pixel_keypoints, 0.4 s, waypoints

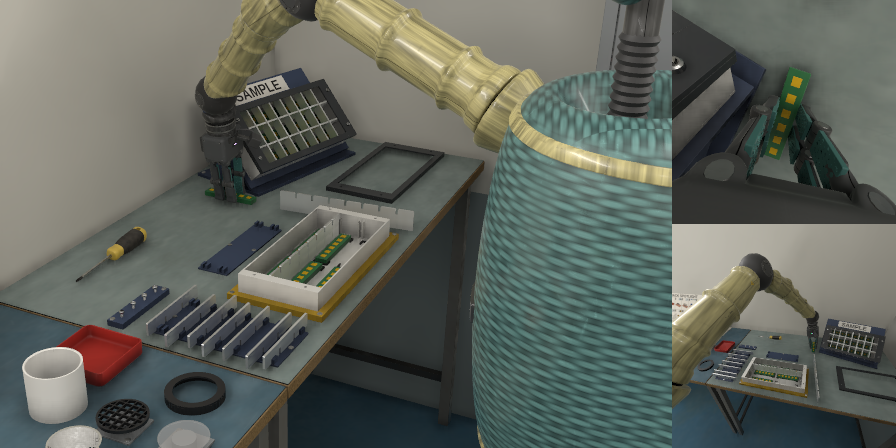R -236 -76 1982, 5 84 55, -42 51 -75, 24. Base. Camera 790, 2 -91 -42

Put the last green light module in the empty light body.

R390349488400416486391427489 B500500500
